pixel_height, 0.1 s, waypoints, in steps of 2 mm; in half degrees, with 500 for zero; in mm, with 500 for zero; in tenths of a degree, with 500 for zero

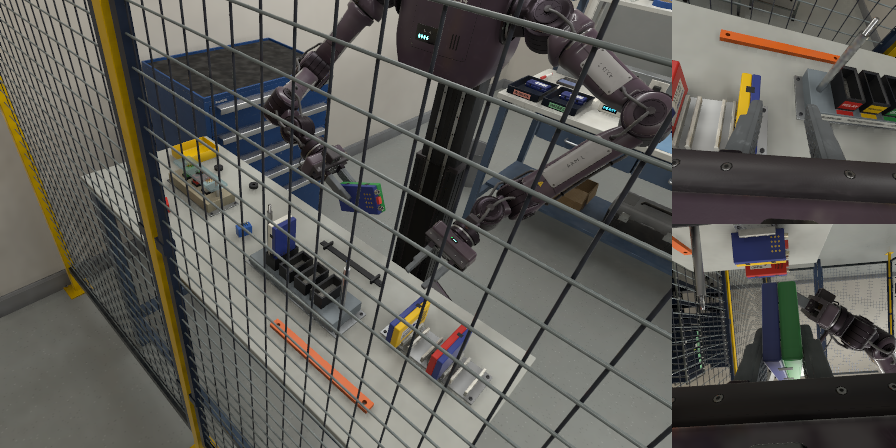R 87 580 849, 65 41 -63, 69 1 72, 28. L 242 672 687, -71 52 -48, -65 -22 73, 40. Base. Camera 1651, 6 62 78, 100 -9 0

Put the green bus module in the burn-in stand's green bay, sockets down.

R348194532499489541488 L424290478492494472500 B500500500
